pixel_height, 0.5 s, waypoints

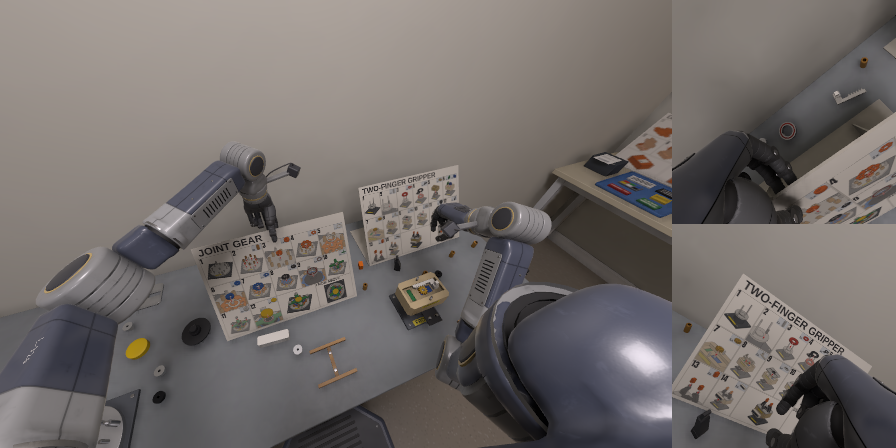R 285 473 423, -4 98 17, -18 -17 97, 7, tips 15 31 124, 16 62 125, 7 44 74, -10 40 66, -22 39 59. L -177 480 419, 17 87 -46, 29 -49 -82, 16, tips 15 -30 125, 24 -62 125, 6 -60 126, -10 -40 66, -21 -39 59. Base. Head -20 46. Camera 726, 0 72 69, 100 0 0

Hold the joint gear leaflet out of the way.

R436232253i500500500m500500499r500500500l500500500 L273234246500500500484t500493500i499511500m500509500r500501499l501501499 B500500500
